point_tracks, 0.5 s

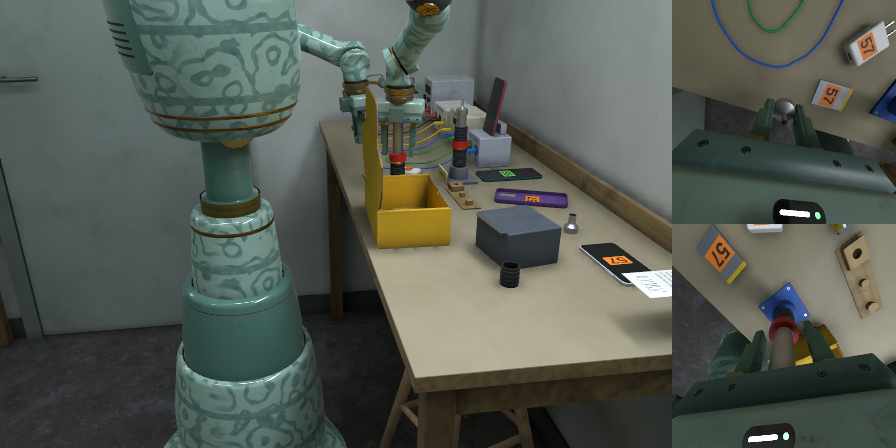R 148 -174 1450, 2 91 41, 96 9 -26, 52. L 65 -236 1666, 9 91 40, 23 38 -90, 28. Base. Camera 1346, -3 -92 -39
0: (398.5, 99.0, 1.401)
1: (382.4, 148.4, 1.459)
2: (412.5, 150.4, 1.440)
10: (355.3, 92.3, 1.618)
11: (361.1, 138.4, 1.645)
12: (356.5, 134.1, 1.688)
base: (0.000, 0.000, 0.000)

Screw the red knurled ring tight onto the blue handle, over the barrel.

0: (398.8, 98.9, 1.401)
1: (389.0, 153.0, 1.425)
2: (405.7, 145.6, 1.476)
10: (355.3, 92.2, 1.618)
11: (360.6, 137.9, 1.649)
12: (357.0, 134.4, 1.683)
